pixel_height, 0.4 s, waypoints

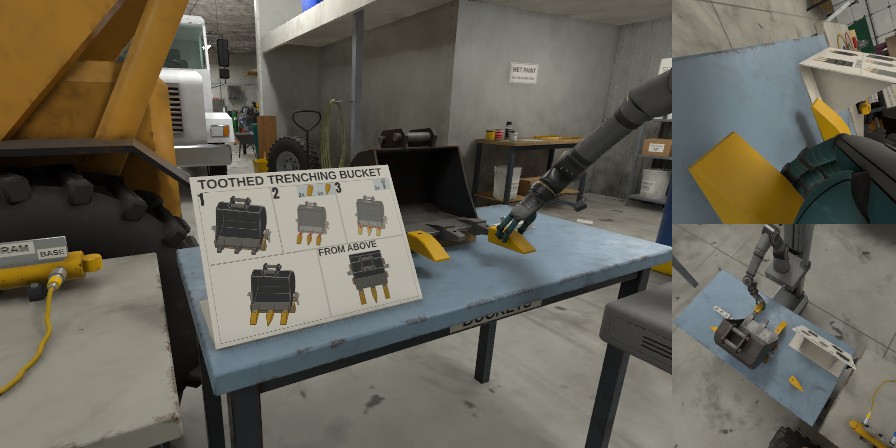R 453 307 963, -15 93 34, -89 2 -45, 39, tips 13 14 105, 18 65 105, 3 66 105. Base. Camera 378, 0 27 96, 100 0 0

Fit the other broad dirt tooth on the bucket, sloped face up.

R498230074500500500485t502537486i499475493m500487496 B500500500
